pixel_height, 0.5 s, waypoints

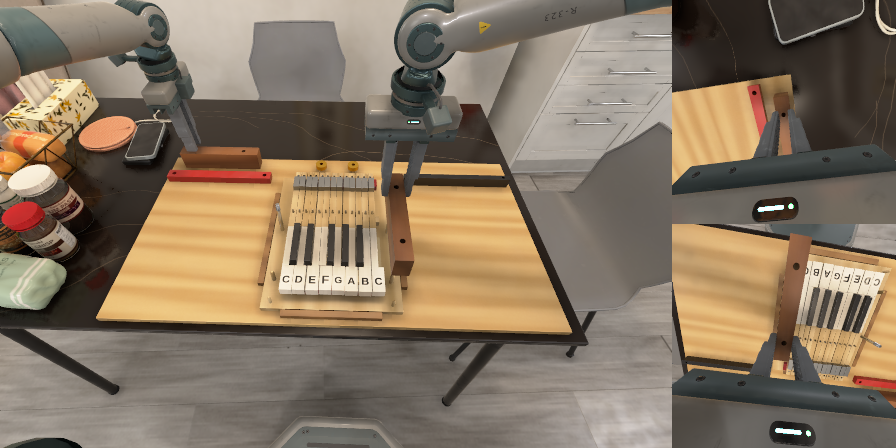R 108 409 410, 0 100 1, -100 0 3, 28. L -346 485 639, 0 100 0, 3 0 100, 16. Base. Head 2 51. Camera 564, 0 78 62, 100 0 0

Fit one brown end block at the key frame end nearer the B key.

R394191146499500500472 L194148060500500501526 B500500500
